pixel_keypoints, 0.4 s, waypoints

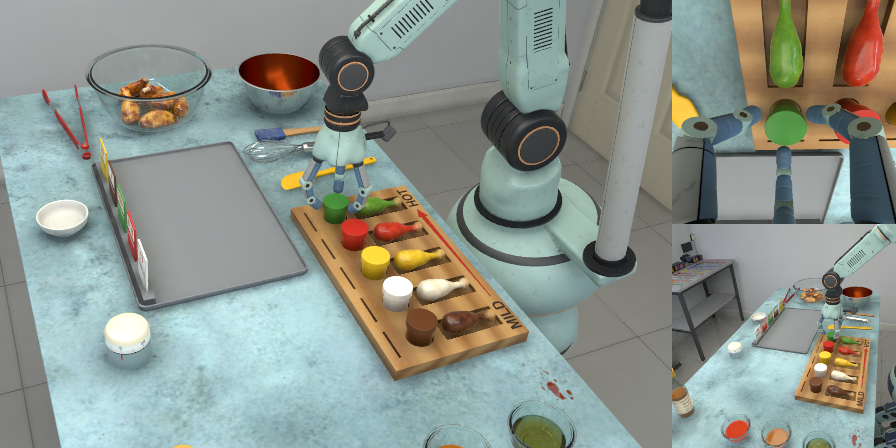R 0 -46 1392, -6 80 60, -12 59 -80, 54, tips 0 -35 147, 31 17 146, -31 17 146. Base. Camera 871, 7 -79 -61

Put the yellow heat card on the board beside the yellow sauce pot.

R476336492473416485468440498t500510500i492495500m508495500 B500500500
